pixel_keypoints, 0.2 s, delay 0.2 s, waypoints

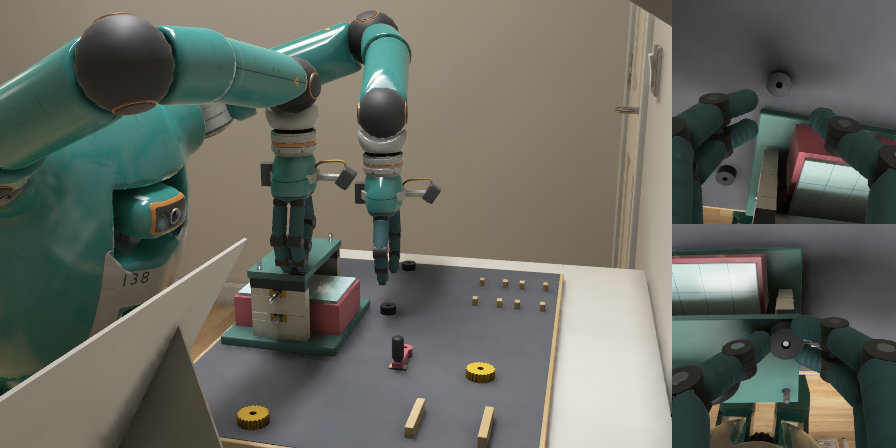R -51 48 1104, 2 96 27, -26 27 -93, 13, tips 0 -17 145, 12 13 146, -12 14 146. L 73 66 1231, 3 96 27, -16 27 -95, 35, tips 0 27 146, 12 -26 147, -12 -26 147. Base. Camera 1285, -2 -96 -27

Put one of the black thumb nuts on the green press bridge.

R458422500463547494459555505t500502499i500499500m500499500 L546449500545572501549556498t500500500i500500500m500500500 B500500500
